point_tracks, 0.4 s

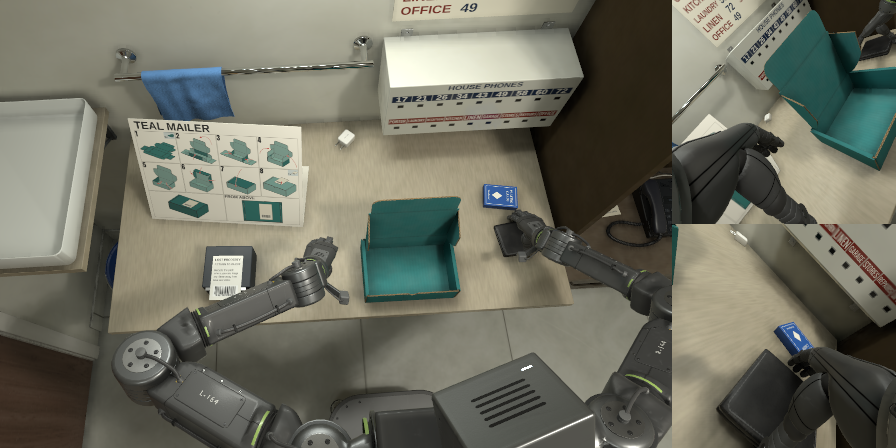R 491 36 1327, 1 38 93, -18 -91 37, 81, tips 13 -17 100, 17 98 99, 3 97 102, -11 96 99, -24 93 82. L -20 97 1100, 1 39 92, -28 88 -37, 81, tips 13 11 103, 18 -88 105, 3 -89 106, -10 -90 102, -24 -88 86. Base. Camera 2052, -1 -39 -92
0: (532.5, 219.0, 1.216)
1: (522.4, 253.5, 1.308)
2: (510.5, 219.3, 1.346)
3: (0.013, -0.017, 0.100)
4: (0.017, 0.098, 0.099)
5: (0.003, 0.097, 0.102)
6: (-0.011, 0.096, 0.099)
7: (-0.024, 0.093, 0.082)
10: (324.8, 247.7, 0.989)
11: (319.6, 287.1, 1.081)
12: (332.5, 245.9, 1.119)
13: (0.013, 0.011, 0.103)
14: (0.018, -0.088, 0.105)
15: (0.003, -0.089, 0.106)
16: (-0.010, -0.090, 0.102)
17: (-0.024, -0.088, 0.086)
base: (0.000, 0.000, 0.000)

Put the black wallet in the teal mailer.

0: (532.5, 219.0, 1.216)
1: (522.3, 253.0, 1.309)
2: (510.7, 219.7, 1.345)
3: (0.012, -0.008, 0.104)
4: (0.017, 0.087, 0.106)
5: (0.003, 0.088, 0.105)
6: (-0.011, 0.088, 0.103)
7: (-0.024, 0.086, 0.087)
14: (0.018, -0.090, 0.104)
17: (-0.024, -0.089, 0.085)
